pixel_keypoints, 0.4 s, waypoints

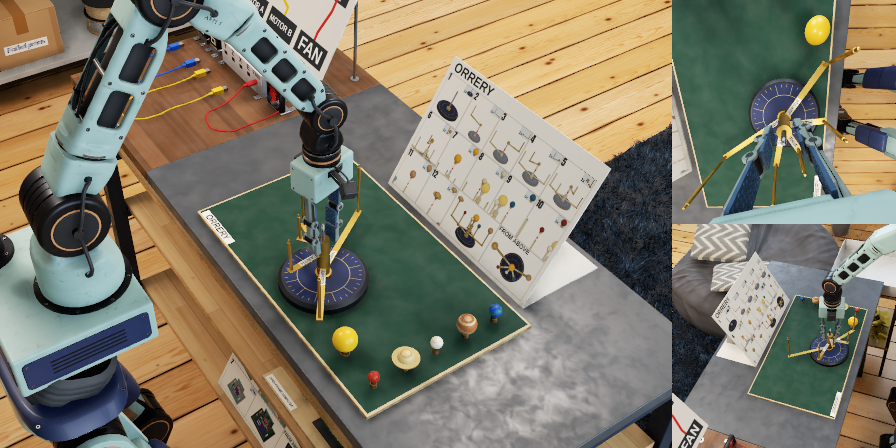R -23 22 1624, 0 74 68, -67 50 -54, 35. Base. Camera 1242, 1 -74 -68

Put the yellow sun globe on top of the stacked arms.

R485438499498502500475528498 B500500500
